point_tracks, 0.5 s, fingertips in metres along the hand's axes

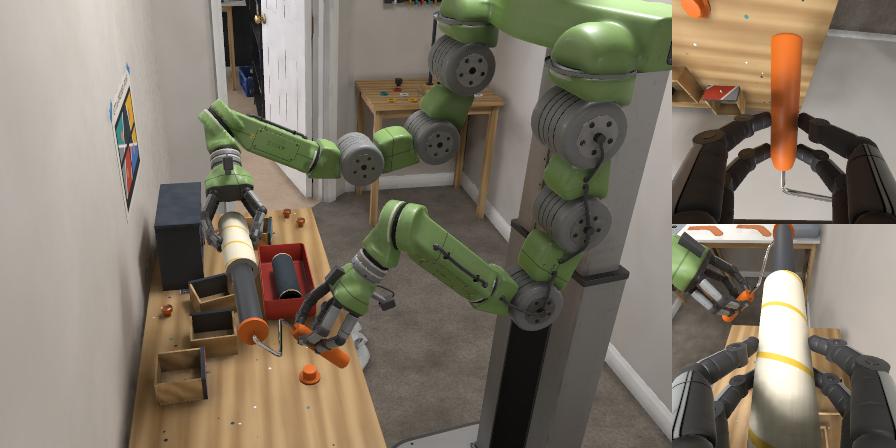R -187 30 1202, 17 92 -35, -97 10 -22, 45, tips 19 -31 146, 18 31 146, -18 29 146, -18 -29 146. L -44 193 1110, -61 75 24, 23 46 -86, 21, tips 18 18 146, 18 -18 146, -18 -18 146, -18 18 146. Base. Camera 938, 1 -88 -48
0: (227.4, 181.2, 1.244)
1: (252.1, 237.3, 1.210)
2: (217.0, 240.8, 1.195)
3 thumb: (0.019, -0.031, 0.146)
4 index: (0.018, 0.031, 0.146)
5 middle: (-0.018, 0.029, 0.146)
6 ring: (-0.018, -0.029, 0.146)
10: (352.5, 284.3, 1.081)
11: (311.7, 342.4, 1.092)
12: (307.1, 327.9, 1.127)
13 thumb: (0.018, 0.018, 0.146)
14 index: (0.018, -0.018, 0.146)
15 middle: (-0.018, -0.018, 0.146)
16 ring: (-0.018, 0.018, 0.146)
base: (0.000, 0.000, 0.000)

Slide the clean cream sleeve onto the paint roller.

0: (228.4, 185.3, 1.228)
1: (249.4, 242.7, 1.192)
2: (222.1, 245.5, 1.181)
3 thumb: (0.018, -0.018, 0.143)
4 index: (0.019, 0.011, 0.140)
5 middle: (-0.017, 0.012, 0.141)
6 ring: (-0.017, -0.012, 0.142)
10: (352.8, 283.9, 1.081)
11: (310.9, 339.3, 1.098)
12: (307.9, 330.0, 1.121)
13 thumb: (0.018, -0.004, 0.135)
14 index: (0.017, 0.015, 0.130)
15 middle: (-0.019, 0.018, 0.126)
16 ring: (-0.019, -0.018, 0.124)
